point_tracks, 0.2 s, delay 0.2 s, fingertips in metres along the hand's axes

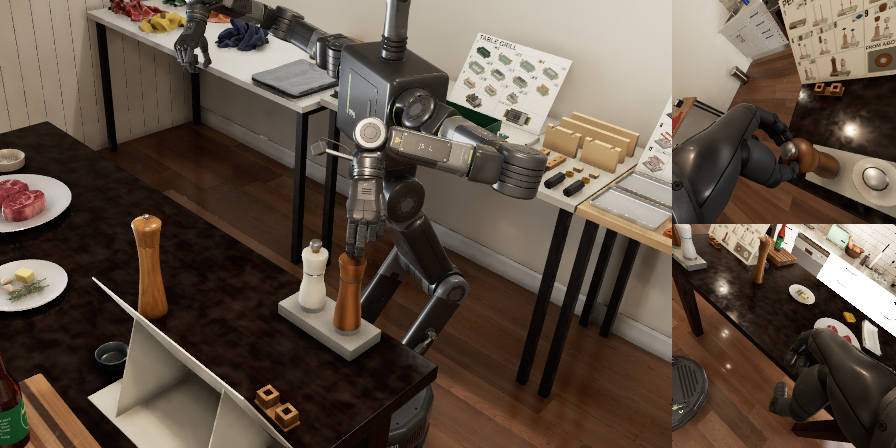R -382 -429 2104, 17 89 42, -41 45 -79, 15, tips 17 26 107, 18 68 107, 6 44 74, -10 40 66, -21 39 60. L 37 44 1498, -7 86 51, 2 -51 86, 29, tips 15 -25 125, 24 -69 125, 6 -69 125, -10 -40 66, -21 -39 60. Base. Camera 1056, 7 -85 -52
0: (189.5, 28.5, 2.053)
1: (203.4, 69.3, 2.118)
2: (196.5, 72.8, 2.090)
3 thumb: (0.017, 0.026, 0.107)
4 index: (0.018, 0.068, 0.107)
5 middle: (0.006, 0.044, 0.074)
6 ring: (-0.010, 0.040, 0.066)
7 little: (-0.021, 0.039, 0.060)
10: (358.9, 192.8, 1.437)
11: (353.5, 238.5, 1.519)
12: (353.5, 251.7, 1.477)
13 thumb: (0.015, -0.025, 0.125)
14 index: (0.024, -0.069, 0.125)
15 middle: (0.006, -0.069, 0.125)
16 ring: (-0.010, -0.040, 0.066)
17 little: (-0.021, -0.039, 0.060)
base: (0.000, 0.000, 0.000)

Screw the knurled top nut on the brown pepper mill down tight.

0: (189.4, 28.6, 2.053)
1: (203.4, 69.3, 2.118)
2: (196.4, 72.9, 2.090)
7 little: (-0.021, 0.039, 0.059)
10: (358.7, 193.3, 1.436)
11: (353.4, 242.0, 1.509)
12: (353.4, 248.7, 1.488)
13 thumb: (0.015, -0.032, 0.125)
14 index: (0.024, -0.062, 0.125)
15 middle: (0.006, -0.062, 0.125)
16 ring: (-0.010, -0.041, 0.065)
